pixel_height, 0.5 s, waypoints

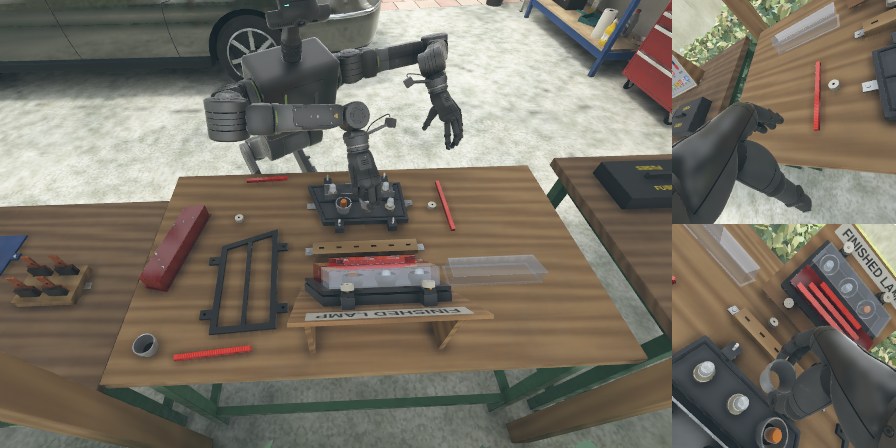R 86 665 642, 0 100 0, 30 0 -95, 41, tips 15 20 124, 24 75 125, 6 76 125, -10 42 56, -22 41 51. L 326 647 896, 0 100 0, -53 0 85, 96, tips 15 12 123, 21 -106 124, 4 -106 125, -13 -107 122, -28 -104 102. Base. Camera 783, 0 77 63, 100 1 0

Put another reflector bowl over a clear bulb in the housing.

R391187106500500499485t501513498i499493499m500494499r500499500l501500500 L436135136 B500500500
